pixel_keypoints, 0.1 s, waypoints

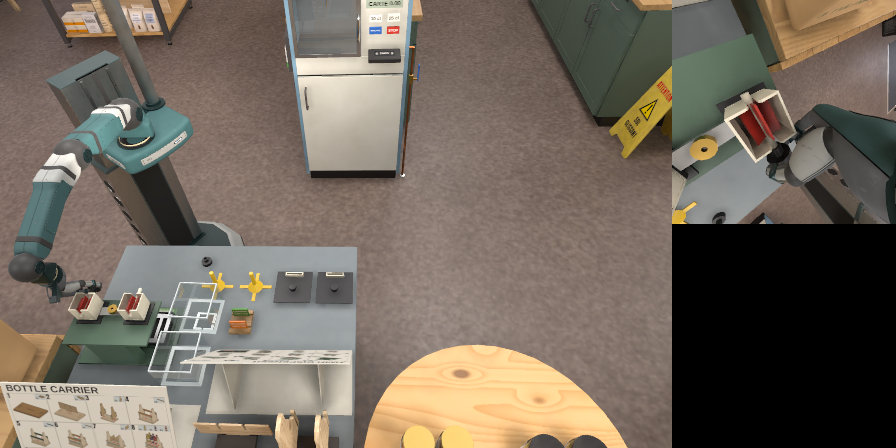R -732 192 1339, 63 10 77, -73 42 54, 18, tips 14 23 124, 15 69 125, 7 44 63. Base. Camera 2067, -5 -64 -76

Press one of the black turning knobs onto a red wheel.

R215591503260589506257594500t502519495i503481494m500500500 B500500500
